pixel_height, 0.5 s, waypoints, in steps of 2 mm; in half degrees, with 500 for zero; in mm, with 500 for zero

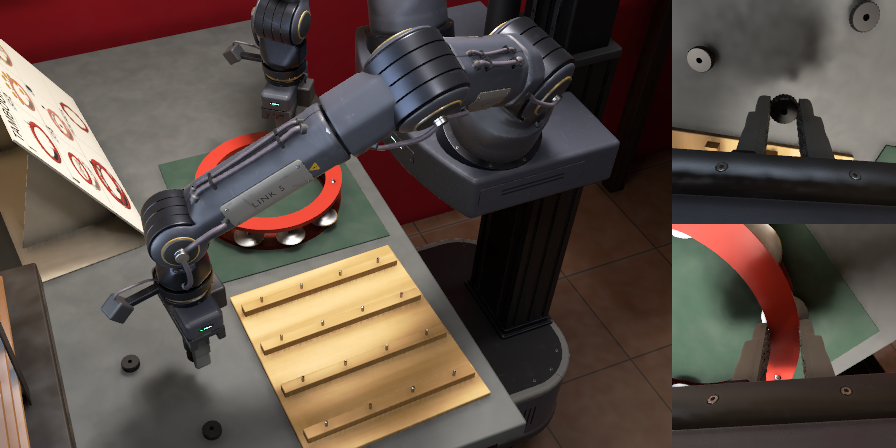R -78 911 1137, 0 100 0, 25 0 97, 25. L -177 902 681, 0 100 0, -51 0 86, 22. Camera 1766, 0 70 71, 100 0 0

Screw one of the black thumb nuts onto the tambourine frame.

R278092460499429500519 L210304446500514500478
